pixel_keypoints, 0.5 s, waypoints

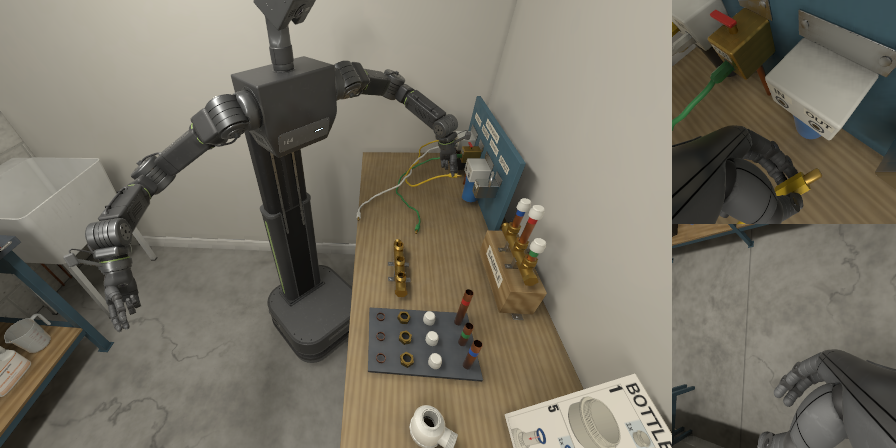R -481 220 702, 53 75 -40, -44 64 63, 33, tips 13 16 104, 20 62 105, 6 62 105, -8 34 56, -18 33 50. L 474 -201 1264, 7 100 6, -42 9 -91, 12, tips 14 -29 103, 21 -53 105, 7 -54 105, -9 -36 47, -18 -35 43. Base. Camera 1723, -5 -75 -66

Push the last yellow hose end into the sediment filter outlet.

R275579499287634497287652503t500499500i500501500m500500500r499500501l500500500 L614381518621423517619424510t506471485i497515494m498515493r501501501l500500500 B500500500
